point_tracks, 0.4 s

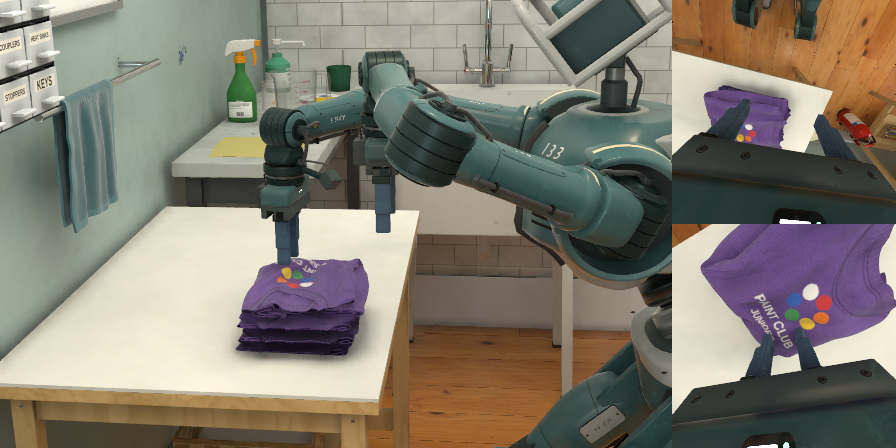R -78 48 1681, 2 96 29, -28 28 -92, 30. L 73 -14 1513, 3 96 28, -12 29 -95, 90. Base. Camera 1406, -2 -96 -29
0: (284.6, 181.0, 1.647)
1: (292.1, 247.5, 1.704)
2: (282.1, 256.9, 1.658)
10: (383.7, 133.4, 1.478)
11: (381.9, 224.4, 1.460)
12: (387.7, 203.6, 1.565)
base: (0.000, 0.000, 0.000)

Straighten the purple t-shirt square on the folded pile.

0: (284.7, 187.8, 1.650)
1: (292.1, 253.9, 1.707)
2: (282.1, 263.5, 1.661)
